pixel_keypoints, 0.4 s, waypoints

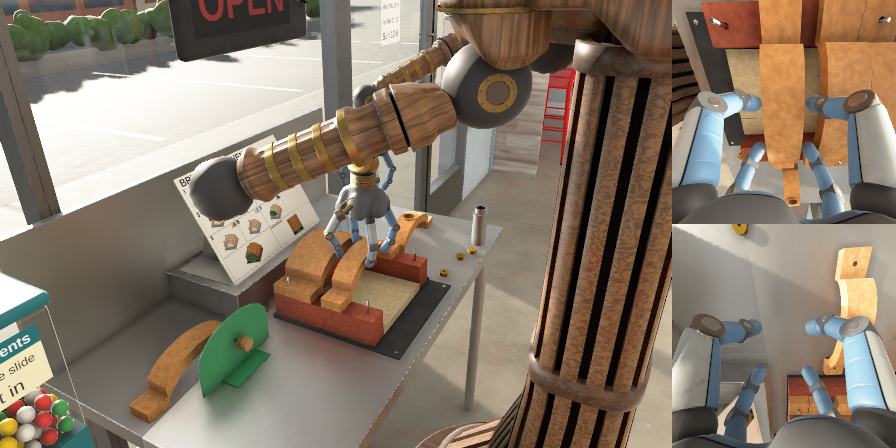R 101 -119 1691, 4 90 43, 25 41 -88, 91, tips 0 -55 179, 55 0 179, 0 55 179, -55 0 179. L 66 63 1319, 2 88 47, -97 13 -21, 92, tips 0 55 178, 56 0 179, 0 -56 179, -55 0 178. Base. Camera 787, -4 -90 -43

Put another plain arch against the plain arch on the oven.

R530390500525435500536453500t500500501i500500500m499500500r500500500 L541474486507530491545532500t500500500i500500500m500500500r500500500
